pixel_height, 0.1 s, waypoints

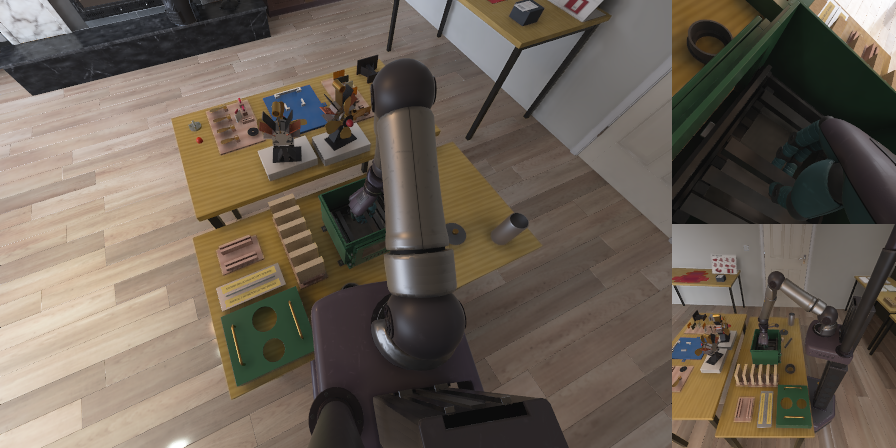R 110 856 480, 29 95 12, -86 32 -39, 10, tips 15 35 124, 24 60 125, 6 60 125, -10 43 56, -22 42 51. Base. Camera 981, 0 88 47, 100 0 0

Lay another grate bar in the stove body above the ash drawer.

R366217115500500500490t502519493i498490497m499490495r500500500l500500500 B500500500
